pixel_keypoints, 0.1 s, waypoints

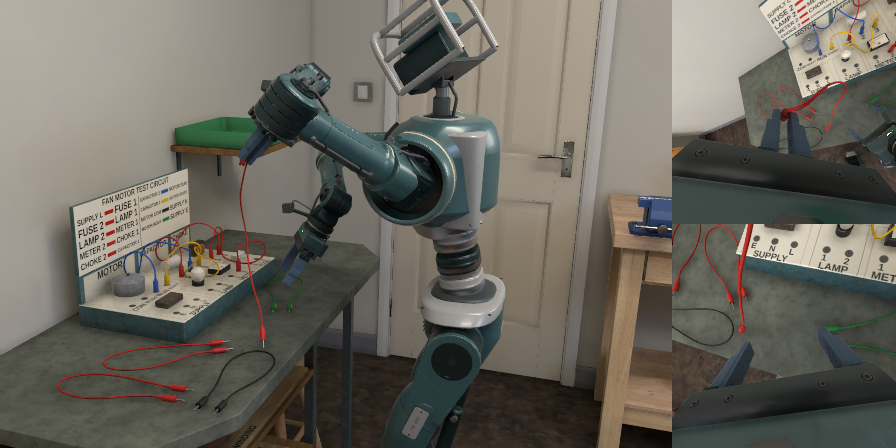R -118 117 1684, -57 81 14, -15 -27 95, 90. L -187 -143 1493, -67 71 21, 62 37 69, 11. Base. Camera 701, 1 -96 -27

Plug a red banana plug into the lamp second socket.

R478518490452592489447567489 L448323498414391495408384500 B499500500
